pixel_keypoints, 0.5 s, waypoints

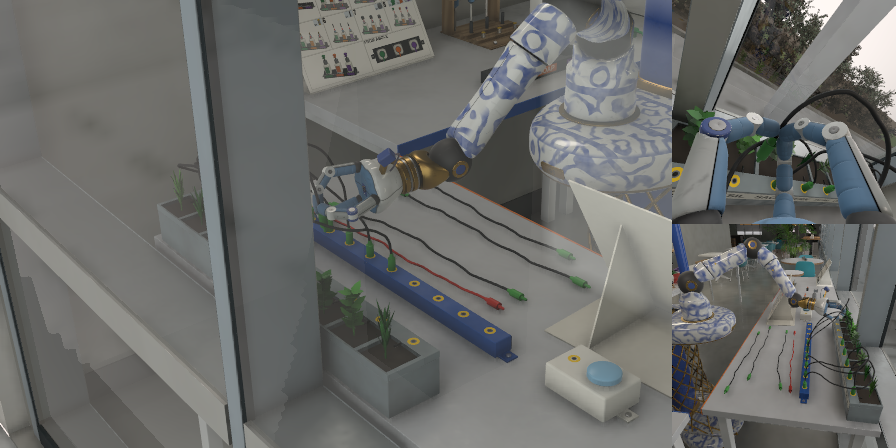R -35 -30 1750, -91 31 -28, -41 -50 77, 2, tips 0 -14 132, 1 2 132, -9 6 131. Base. Camera 1013, -5 -88 -47

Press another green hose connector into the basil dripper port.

R541497520478534522474526519t500508495i489493490m508495493 B500500500
